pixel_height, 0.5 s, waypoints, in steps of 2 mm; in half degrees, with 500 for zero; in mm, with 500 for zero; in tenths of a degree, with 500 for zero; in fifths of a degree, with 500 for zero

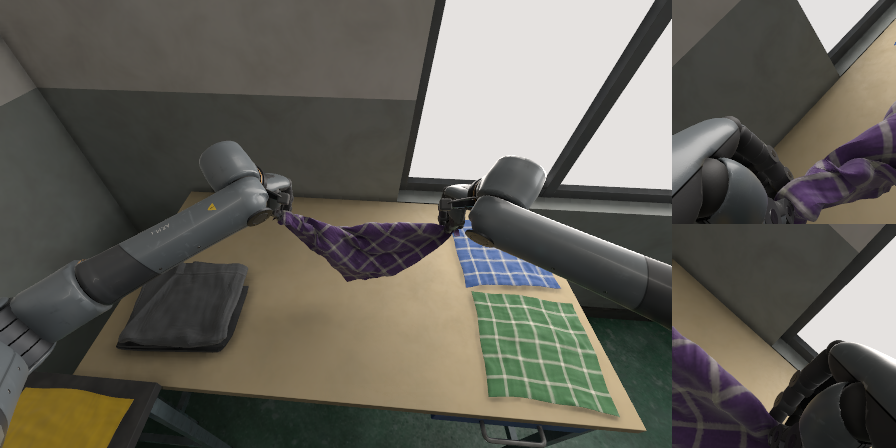R 245 477 457, 0 100 -1, -1 1 100, 0, tips 17 41 122, 24 56 124, 6 58 125, -13 51 121. L -125 477 491, -1 100 0, -29 0 -96, 0, tips 15 -44 121, 24 -57 124, 6 -56 124, -13 -51 121. Base. Head 5 45. Camera 1536, 0 72 70, 100 0 0

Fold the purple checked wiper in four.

R452211551t503522490i499485494m500490496r500500500 L277200551t505481490i499516493m500507496r500500500 B500500500 E501500
